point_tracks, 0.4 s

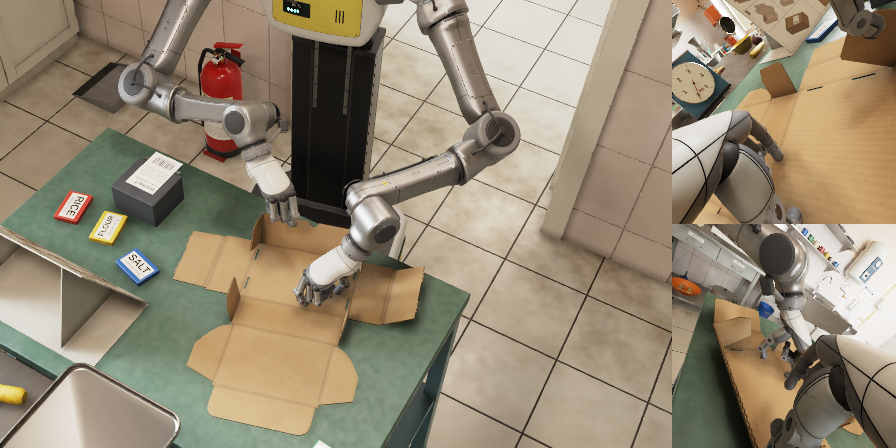R -112 -10 1925, 7 79 61, 49 51 -71, 23, tips 15 23 123, 17 77 123, 6 47 80, -11 43 72. L -31 155 1892, -5 66 75, 89 -32 34, 38, tips 13 -13 128, 16 -88 129, 6 -47 80, -11 -43 71. Base. Camera 2362, 5 -66 -75
0: (277.4, 173.1, 1.851)
1: (279.2, 213.4, 1.940)
2: (288.0, 223.2, 1.910)
3: (0.015, 0.023, 0.123)
4: (0.017, 0.077, 0.123)
5: (0.006, 0.047, 0.080)
6: (-0.011, 0.043, 0.072)
10: (322.5, 259.8, 1.802)
11: (332.4, 290.5, 1.902)
12: (308.2, 299.9, 1.882)
13: (0.013, -0.013, 0.128)
14: (0.016, -0.088, 0.129)
15: (0.006, -0.047, 0.080)
16: (-0.011, -0.043, 0.071)
base: (0.000, 0.000, 0.000)

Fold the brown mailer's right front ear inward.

0: (284.1, 172.1, 1.877)
1: (284.2, 211.8, 1.966)
2: (288.6, 222.9, 1.933)
5: (0.006, 0.048, 0.080)
10: (322.4, 266.0, 1.818)
11: (329.2, 297.0, 1.915)
12: (311.4, 303.9, 1.901)
13: (0.015, -0.027, 0.128)
14: (0.016, -0.090, 0.130)
15: (0.007, -0.047, 0.080)
16: (-0.010, -0.043, 0.072)
